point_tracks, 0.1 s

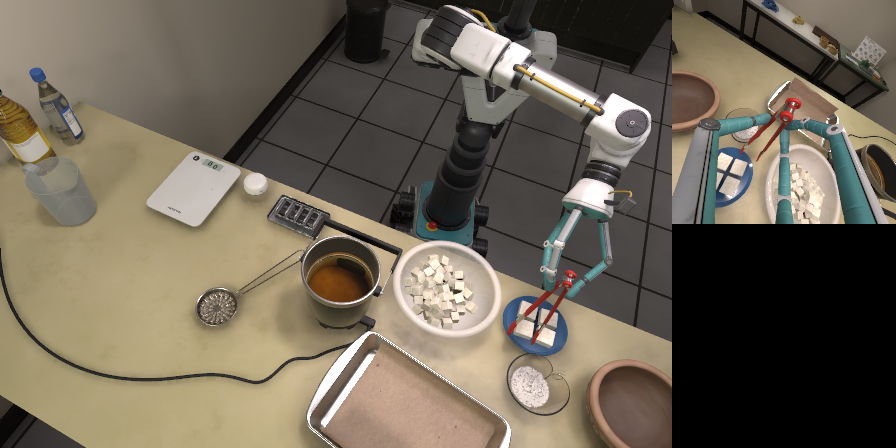R 397 114 883, -38 92 5, -90 -38 23, 13, tips 0 -29 199, 5 3 198, -4 3 199. Base. Camera 1040, 3 -57 -82
0: (578.0, 224.5, 0.876)
1: (560.7, 288.7, 0.879)
2: (542.5, 281.2, 0.886)
3: (0.000, -0.029, 0.199)
4: (0.005, 0.003, 0.198)
5: (-0.004, 0.003, 0.199)
base: (0.000, 0.000, 0.000)

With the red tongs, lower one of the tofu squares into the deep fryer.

0: (579.0, 224.1, 0.876)
1: (560.9, 288.1, 0.879)
2: (544.2, 281.2, 0.886)
3: (0.000, -0.019, 0.196)
4: (-0.006, -0.004, 0.193)
5: (0.008, -0.005, 0.193)
